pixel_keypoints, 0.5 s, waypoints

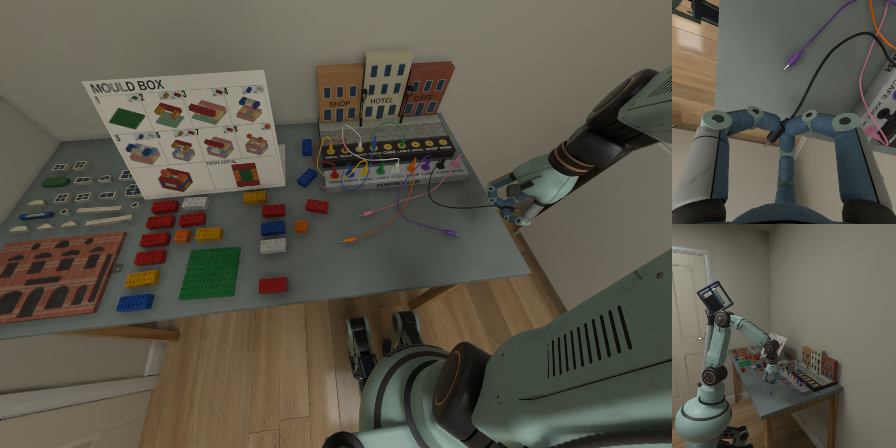R 380 -34 517, -9 46 88, 9 -88 47, 6, tips 0 -13 131, 6 7 129, -6 8 130. Base. Camera 553, 0 -50 -87

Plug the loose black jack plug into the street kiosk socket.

R694354625638403597637394586t500516489i486488487m514487486 B500500500
